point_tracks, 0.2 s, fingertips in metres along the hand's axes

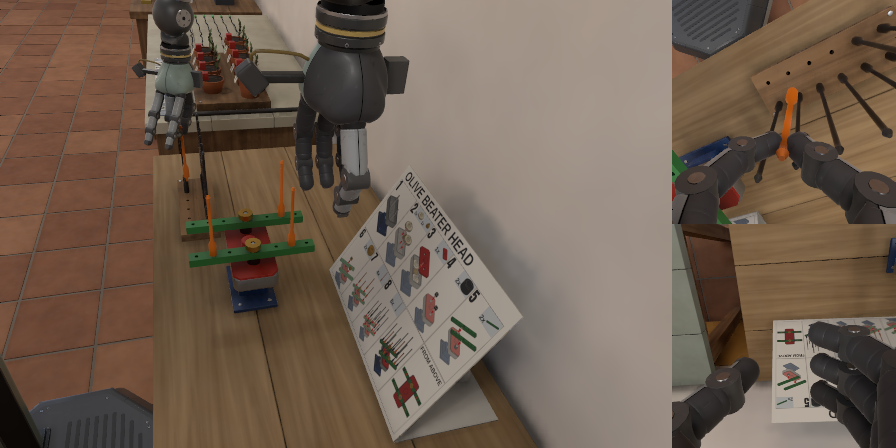R -1 -39 508, -8 80 59, -30 -59 75, 34, tips 0 -26 145, 23 25 147, 0 26 147, -23 25 147. L -339 -208 1076, -10 85 52, 25 -49 84, 1, tips 0 10 145, 23 -90 139, 0 -8 146, -23 -89 140. Base. Camera 746, 8 -80 -59
0: (345.1, 71.1, 0.436)
1: (341.9, 199.9, 0.487)
2: (326.4, 172.1, 0.528)
3 thumb: (0.000, -0.026, 0.145)
4 index: (0.023, 0.025, 0.147)
5 middle: (0.000, 0.026, 0.147)
6 ring: (-0.023, 0.025, 0.147)
10: (176.3, 72.7, 1.014)
11: (182.5, 126.3, 1.085)
12: (177.6, 129.4, 1.068)
13 thumb: (0.000, 0.010, 0.145)
14 index: (0.023, -0.090, 0.139)
15 middle: (0.000, -0.008, 0.146)
16 ring: (-0.023, -0.089, 0.140)
base: (0.000, 0.000, 0.000)

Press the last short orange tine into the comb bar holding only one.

0: (345.6, 71.6, 0.436)
1: (342.2, 200.5, 0.487)
2: (326.7, 172.5, 0.528)
4 index: (0.023, 0.026, 0.147)
6 ring: (-0.023, 0.024, 0.147)
10: (179.2, 68.5, 0.965)
11: (185.2, 125.1, 1.035)
12: (180.0, 128.1, 1.019)
13 thumb: (0.000, 0.004, 0.141)
14 index: (0.023, -0.087, 0.141)
15 middle: (0.000, 0.002, 0.141)
16 ring: (-0.023, -0.088, 0.140)
